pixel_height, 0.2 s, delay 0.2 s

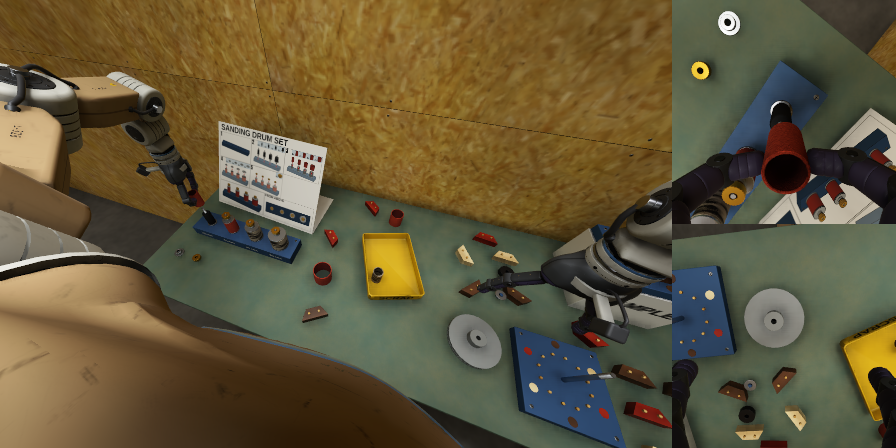R 339 396 130, 0 100 0, -88 0 47, 126, tips 0 -74 146, 0 74 147. L -441 503 500, 0 100 0, -31 0 95, 24, tips 0 22 129, 0 -19 130. Base. Head 28 51. Camera 658, 0 78 62, 100 0 0

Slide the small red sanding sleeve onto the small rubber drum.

R529306262500500500500 L198202138500500500485t500496498i500509497
